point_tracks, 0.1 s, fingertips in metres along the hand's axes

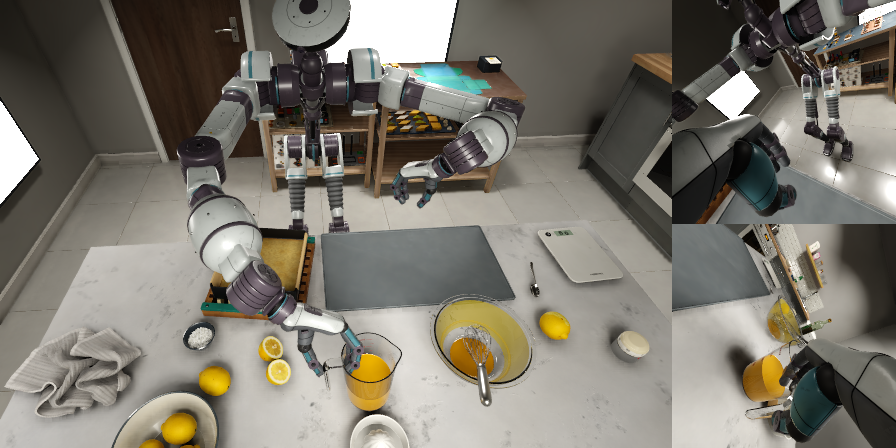R -9 309 822, 18 95 24, 98 -20 4, 42, tips 21 30 152, 30 93 154, 6 93 154. L 232 -75 1135, -1 71 70, 82 40 -40, 31, tips 21 -32 153, 30 -83 155, 6 -83 154. Base. Camera 913, 0 -72 -70
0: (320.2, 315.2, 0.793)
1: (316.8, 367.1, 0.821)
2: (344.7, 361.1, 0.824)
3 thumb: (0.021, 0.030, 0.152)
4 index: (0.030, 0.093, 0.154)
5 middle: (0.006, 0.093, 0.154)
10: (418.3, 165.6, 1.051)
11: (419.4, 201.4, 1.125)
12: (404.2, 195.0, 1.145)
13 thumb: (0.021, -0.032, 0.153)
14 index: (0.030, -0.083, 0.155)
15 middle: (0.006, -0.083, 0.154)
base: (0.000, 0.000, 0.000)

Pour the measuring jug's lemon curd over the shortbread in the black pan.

0: (319.7, 311.5, 0.786)
1: (320.1, 363.4, 0.814)
2: (341.6, 358.6, 0.816)
3 thumb: (0.025, 0.060, 0.143)
4 index: (0.030, 0.073, 0.149)
5 middle: (0.006, 0.081, 0.151)
10: (418.2, 165.3, 1.052)
11: (419.3, 201.1, 1.125)
12: (404.2, 194.8, 1.146)
